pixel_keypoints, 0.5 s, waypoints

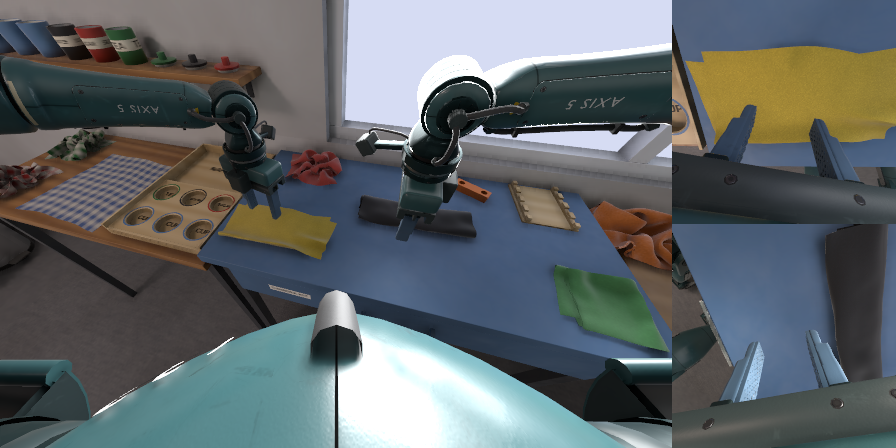R 120 -3 395, 2 59 81, 25 -78 57, 45. L -158 -36 493, -1 67 75, 88 36 -31, 56. Base. Head 0 49. Camera 1210, 0 -66 -75

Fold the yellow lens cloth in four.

L427420544455491547423481527 B500500500
